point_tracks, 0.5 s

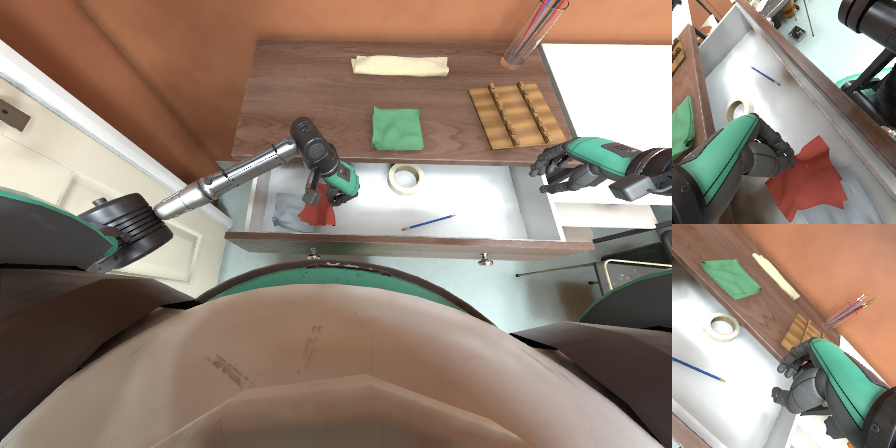R 428 -92 464, 0 28 96, -19 -94 28, 22, tips 15 28 124, 21 65 125, 4 65 125, -12 66 122, -27 68 109. L -3 -63 598, -28 31 91, -96 -14 -24, 0, tips 15 -38 126, 21 -51 126, 4 -51 125, -12 -47 122, -28 -49 109. Base. Head 6 66. Camera 642, -1 -33 -94
0: (609.9, 141.9, 0.349)
1: (546.1, 187.6, 0.458)
2: (537.0, 169.4, 0.470)
3: (0.015, 0.028, 0.124)
4: (0.021, 0.065, 0.125)
5: (0.004, 0.065, 0.125)
6: (-0.012, 0.066, 0.122)
7: (-0.027, 0.068, 0.109)
10: (348.8, 177.3, 0.489)
11: (330.3, 198.9, 0.596)
12: (337.5, 200.2, 0.601)
13: (0.015, -0.038, 0.126)
14: (0.021, -0.051, 0.126)
15: (0.004, -0.051, 0.125)
16: (-0.012, -0.047, 0.122)
17: (-0.028, -0.049, 0.109)
base: (0.000, 0.000, 0.000)
head: (0.099, 1.149)

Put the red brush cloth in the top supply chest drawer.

0: (609.9, 141.9, 0.349)
1: (546.1, 187.7, 0.458)
2: (537.0, 169.4, 0.470)
4: (0.021, 0.066, 0.125)
5: (0.004, 0.066, 0.125)
6: (-0.013, 0.065, 0.122)
10: (357.2, 181.2, 0.504)
11: (337.3, 201.6, 0.610)
12: (344.2, 202.8, 0.615)
13: (0.016, -0.054, 0.121)
14: (0.020, -0.045, 0.124)
15: (0.004, -0.049, 0.124)
